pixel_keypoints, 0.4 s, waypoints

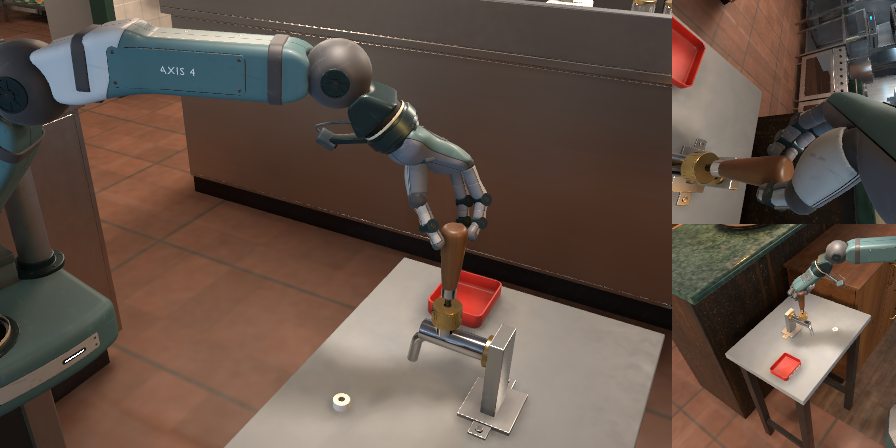R 142 10 814, 22 97 6, 89 -23 40, 28, tips 13 21 125, 25 62 124, 7 67 126. Camera 1490, -1 -87 -49

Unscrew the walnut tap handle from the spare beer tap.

R598366494579528484653497510t502473499i499536500m500531499
